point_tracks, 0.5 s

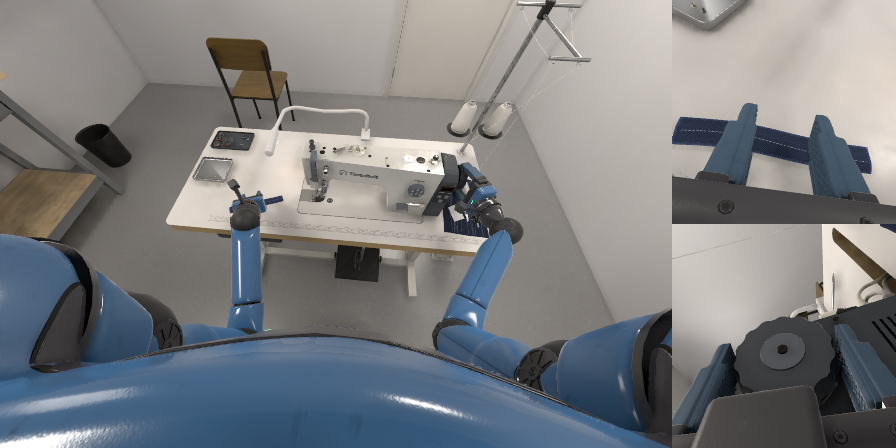R 401 -150 764, -22 -76 61, -1 63 78, 81. L -301 -97 847, -23 -41 88, 96 -25 14, 43. Camera 744, 0 -50 -86
0: (481.3, 203.1, 0.691)
1: (466.0, 163.9, 0.725)
2: (452.8, 188.3, 0.803)
10: (248.0, 207.5, 0.741)
11: (259.9, 193.9, 0.851)
12: (242.1, 198.0, 0.842)

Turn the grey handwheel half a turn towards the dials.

0: (469.9, 212.5, 0.747)
1: (465.4, 172.1, 0.721)
2: (452.0, 181.7, 0.810)
10: (247.8, 207.5, 0.742)
11: (259.7, 193.9, 0.852)
12: (242.0, 198.0, 0.843)
